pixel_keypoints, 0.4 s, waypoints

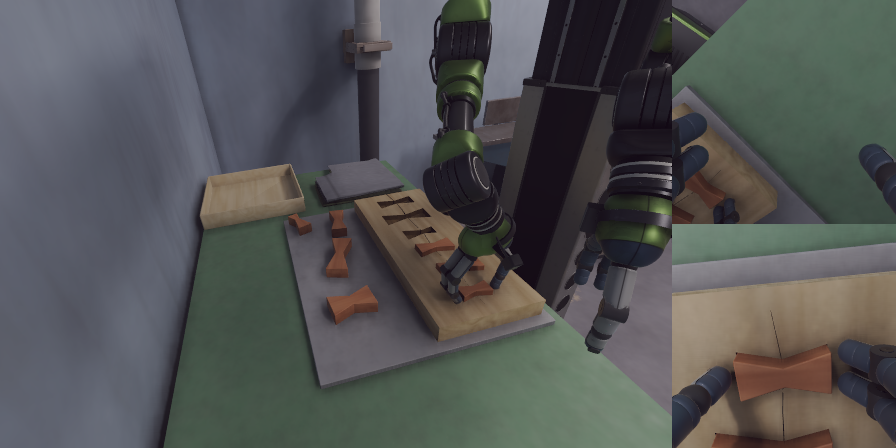R 258 117 608, 6 85 52, -97 18 -18, 68, tips 0 -43 145, 12 42 146, -12 42 146. L 320 100 405, 7 85 52, -51 48 -71, 98, tips 0 58 145, 12 -57 147, -12 -57 147. Base. Camera 499, -7 -85 -52

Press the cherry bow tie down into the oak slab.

R644496494656571495610586495t500495501i500503501m500503501 L794496500758673495753576503t500500500i500500500m500500500 B500500500
